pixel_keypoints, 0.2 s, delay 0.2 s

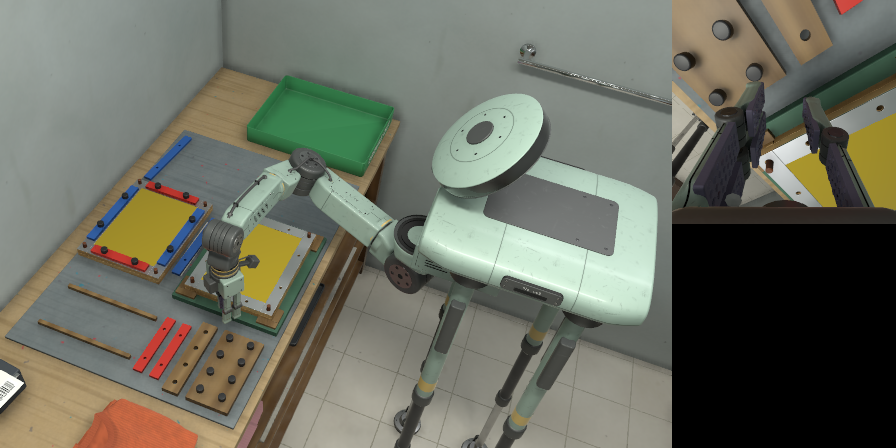R -258 199 1641, -8 69 72, -59 -62 52, 31. Base. Camera 1457, 10 -69 -72

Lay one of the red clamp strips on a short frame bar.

R342600475354654480336641472 B500500500
